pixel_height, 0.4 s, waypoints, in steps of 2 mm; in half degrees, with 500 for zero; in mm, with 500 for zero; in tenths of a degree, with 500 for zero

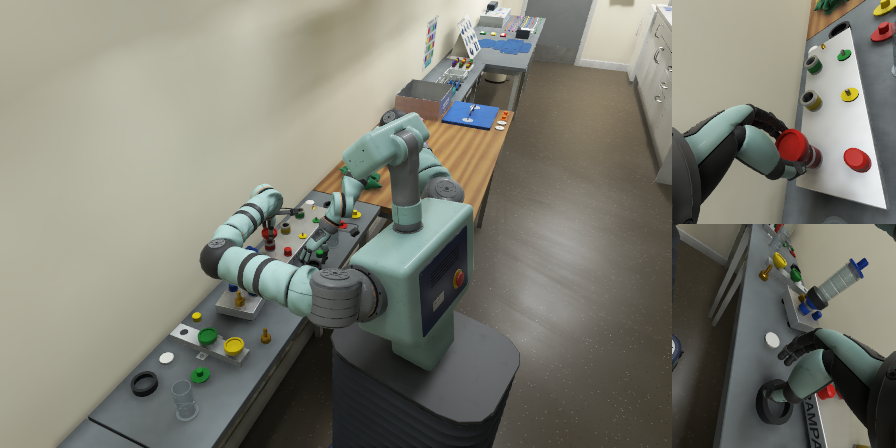R -47 910 1135, 0 100 0, -85 0 -52, 40, tips 13 13 104, 18 65 105, 4 66 105. L -196 858 1228, 0 100 0, 28 0 -96, 42, tips 13 -12 104, 18 -67 106, 3 -66 105. Base. Camera 1764, 1 56 83, 100 -2 0

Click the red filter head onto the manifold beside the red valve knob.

R315263427500500500501t500501500i500500500m500499500 L269235446500500500484t508444468i499541482m501522493 B500500500
